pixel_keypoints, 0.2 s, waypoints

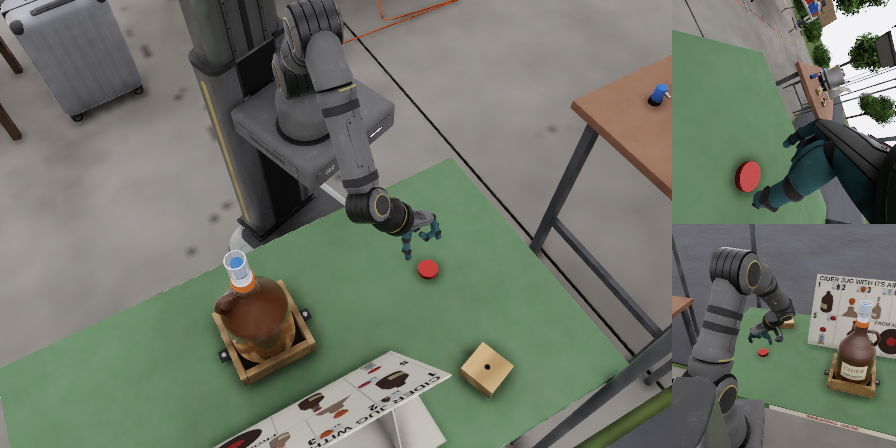R 179 43 1141, 23 72 65, 81 -52 28, 45, tips 13 0 105, 13 78 106, 5 37 62. Base. Camera 1066, -5 -55 -84

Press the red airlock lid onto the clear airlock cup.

R579470507576546507598524505t500502500i500498500m500500500 B500500500
